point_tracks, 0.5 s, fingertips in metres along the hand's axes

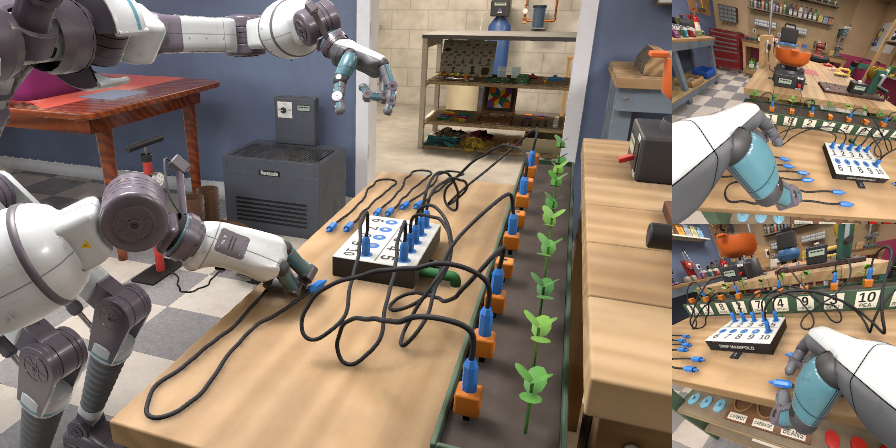R -86 89 893, 24 49 84, 93 12 -34, 16, tips 25 33 133, 25 84 135, 8 54 93. L 59 -241 1203, -6 95 -32, -100 -3 9, 50, tips 21 -9 153, 21 -106 154, 8 -54 93. Base. Camera 409, 0 -93 -37
0: (249.8, 244.9, 0.793)
1: (268.0, 279.5, 0.899)
2: (289.0, 283.0, 0.887)
3 thumb: (0.025, 0.033, 0.133)
4 index: (0.025, 0.084, 0.135)
5 middle: (0.008, 0.054, 0.093)
10: (366.0, 55.7, 1.241)
11: (346.5, 105.5, 1.206)
12: (380.8, 105.9, 1.200)
13 thumb: (0.021, -0.009, 0.153)
14 index: (0.021, -0.106, 0.154)
15 middle: (0.008, -0.054, 0.093)
base: (0.000, 0.000, 0.000)

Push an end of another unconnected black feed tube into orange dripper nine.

0: (250.3, 246.9, 0.794)
1: (271.2, 281.7, 0.899)
2: (286.6, 284.3, 0.890)
3 thumb: (0.024, 0.038, 0.133)
4 index: (0.026, 0.074, 0.135)
10: (366.2, 55.9, 1.241)
11: (346.9, 105.6, 1.206)
12: (380.9, 106.1, 1.200)
13 thumb: (0.022, -0.010, 0.153)
